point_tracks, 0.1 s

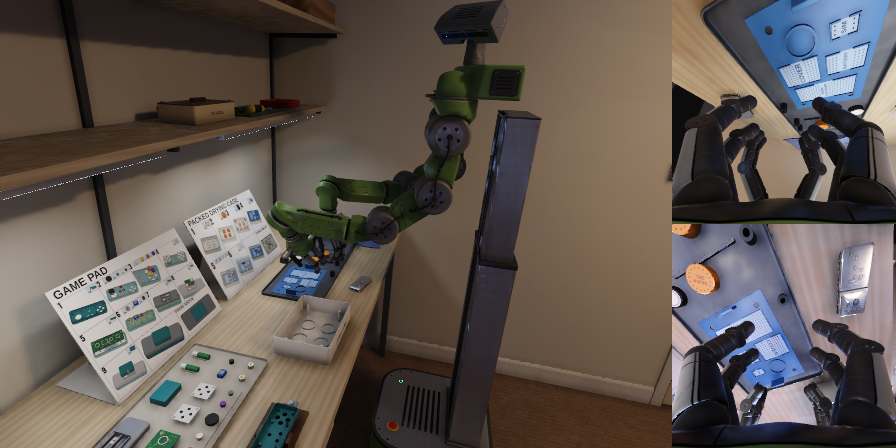R -31 113 1464, -3 93 36, 78 24 -57, 63, tips 18 -40 147, 18 40 146, -18 40 146, -18 -40 146. L -88 138 1396, 31 64 70, -79 -24 57, 61, tips 18 39 147, 18 -38 146, -18 -38 146, -18 38 146. Base. Camera 730, 3 -93 -35
0: (327.2, 223.3, 1.421)
1: (318.0, 250.6, 1.488)
2: (335.5, 257.2, 1.440)
3: (0.018, -0.040, 0.147)
4: (0.018, 0.040, 0.146)
5: (-0.018, 0.040, 0.146)
6: (-0.018, -0.040, 0.146)
10: (296.9, 241.6, 1.312)
11: (301.4, 259.0, 1.419)
12: (318.7, 265.8, 1.373)
13: (0.018, 0.039, 0.147)
14: (0.018, -0.038, 0.146)
15: (-0.018, -0.038, 0.146)
16: (-0.018, 0.038, 0.146)
base: (0.000, 0.000, 0.000)

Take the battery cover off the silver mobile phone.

0: (326.9, 223.5, 1.420)
1: (317.6, 250.8, 1.487)
2: (335.2, 257.4, 1.439)
10: (296.5, 241.8, 1.312)
11: (301.0, 259.2, 1.419)
12: (318.4, 266.0, 1.373)
16: (-0.018, 0.039, 0.147)
base: (-0.004, -0.002, 0.004)
